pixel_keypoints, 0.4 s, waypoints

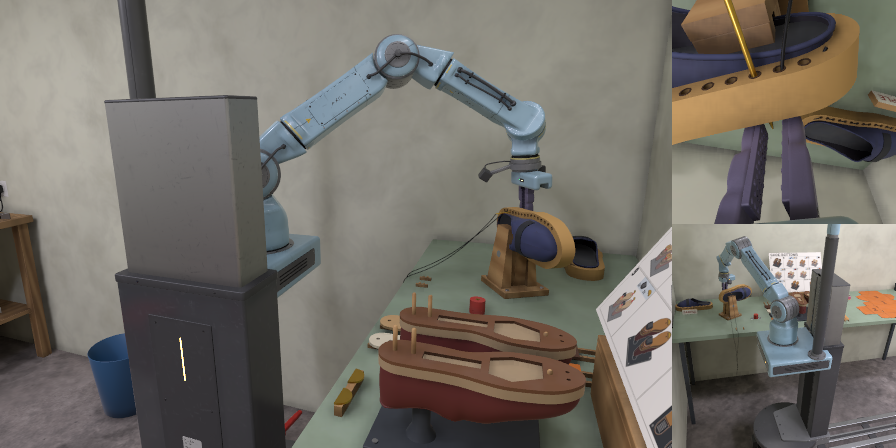R 449 -42 1069, 11 96 25, -14 -24 96, 12. Base. Camera 1222, -2 -97 -24

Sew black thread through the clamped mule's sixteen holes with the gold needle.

R687397496689474502684471491 B500500500
